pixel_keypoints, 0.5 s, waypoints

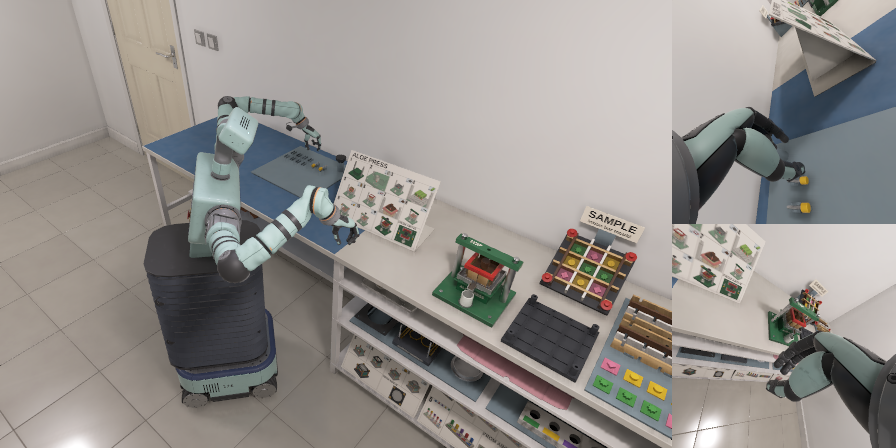R 26 53 1458, -3 80 60, 97 -13 23, 17, tips 13 24 105, 20 54 105, 5 54 105. L -108 -357 2215, -3 80 60, -98 -13 13, 21, tips 13 -16 105, 13 -62 105, 5 -37 62. Base. Camera 1240, 3 -79 -61

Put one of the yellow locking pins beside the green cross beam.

R509477500500525499514523501t500500500 L481365537479398537484400535t501485498i501515498m500500498 B500500500
